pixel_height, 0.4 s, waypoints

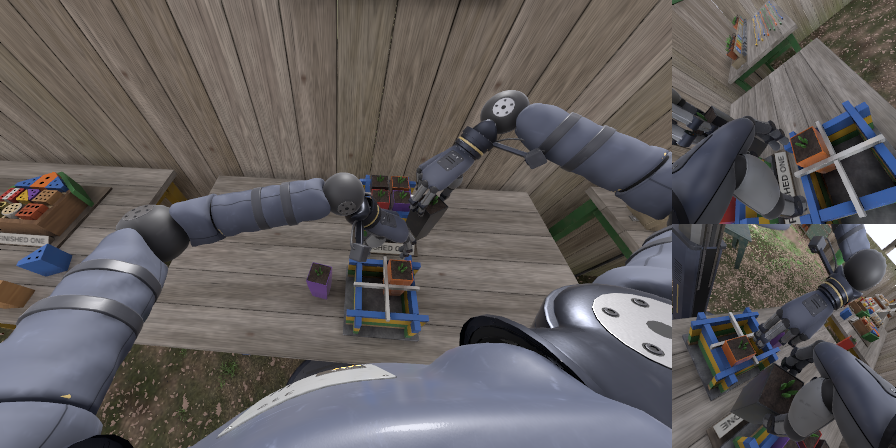R 224 415 350, 0 100 0, -89 0 -45, 51, tips 15 12 125, 24 77 125, 7 78 125, -10 42 56, -22 42 51. L 118 479 256, 0 100 1, -100 0 -5, 70, tips 15 -4 124, 24 -89 126, 6 -89 125, -10 -40 61, -21 -39 56. Base. Camera 701, 0 82 58, 100 0 0

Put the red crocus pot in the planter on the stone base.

R407208323500440500486t501518498i499491499m499491498r500499501l500500500 L340238220500469500501t500500500i500500500m500500500r500500504l500500503 B500500500
